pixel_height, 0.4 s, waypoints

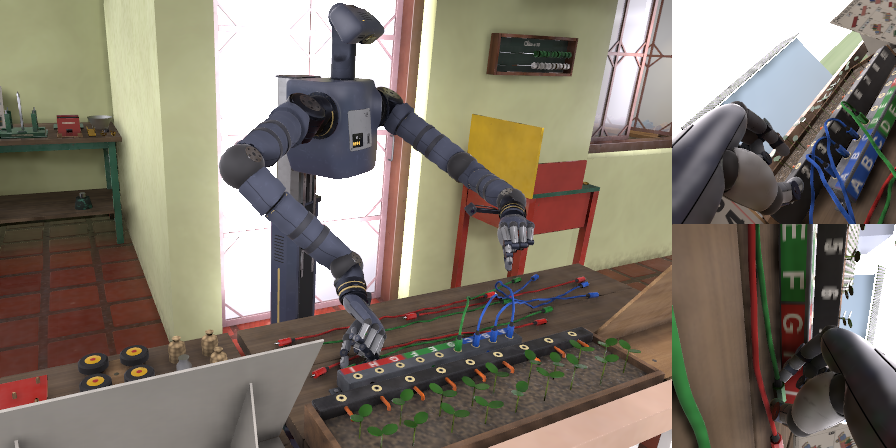R 60 600 906, -38 68 -62, 81 -7 -58, 9, tips 11 30 123, 15 64 125, 7 43 74, -10 40 66, -21 39 59. L 413 454 1121, -6 76 -64, 27 63 73, 15, tips 15 -26 124, 15 -68 125, 7 -44 74, -10 -40 66, -22 -39 60. Base. Camera 611, 1 32 95, 100 -4 0

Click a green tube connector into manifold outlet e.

R351367005501500500495t504503501i501496500m500500500r500500499l500500500 L508262155500500500501t500500500i500500500m500500500r500501500l500500500 B500500500
